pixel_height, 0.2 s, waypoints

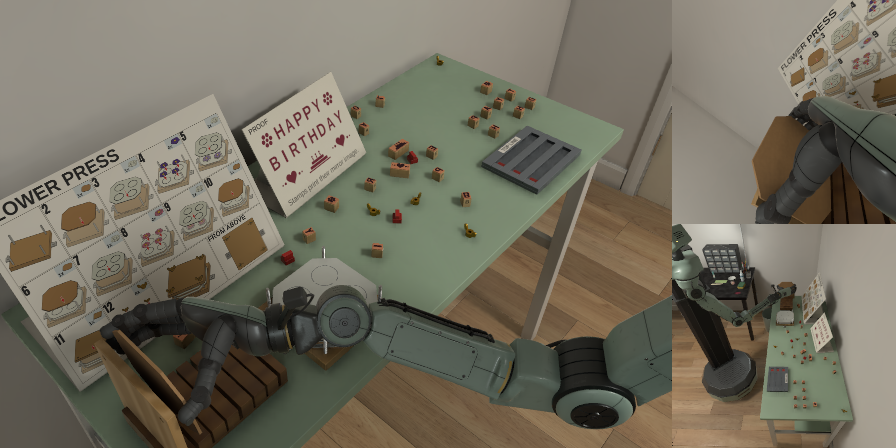R -246 665 429, -68 13 -72, -72 0 69, 115, tips 18 -26 139, 27 141 140, 5 139 142, -16 139 137. Base. Camera 823, -1 69 72, 100 1 0

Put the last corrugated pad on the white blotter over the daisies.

R151369156510499492500t499506502i500493503m500497501r500496501 B500500500
